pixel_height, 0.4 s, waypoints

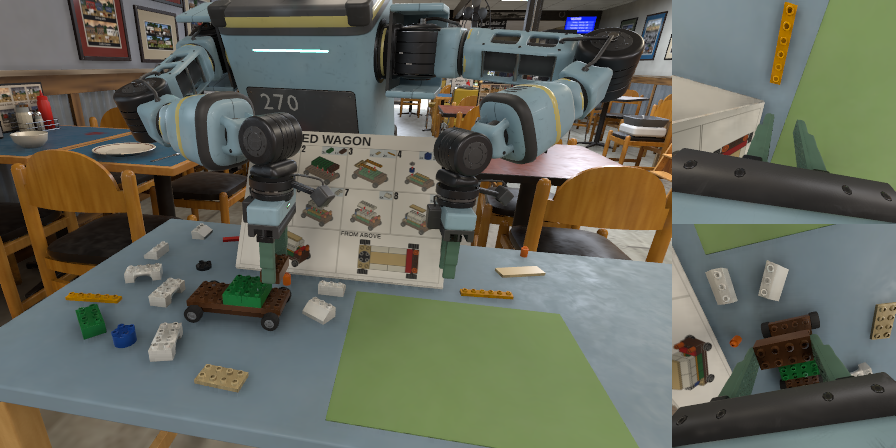R -94 311 587, -1 100 1, -13 1 -99, 63. L 208 335 637, 1 100 -1, -9 -1 -100, 26. Base. Camera 401, 1 37 93, 100 -2 0

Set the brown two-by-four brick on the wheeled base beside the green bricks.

R278271083499501500489 L489271052500498501500 B500500500
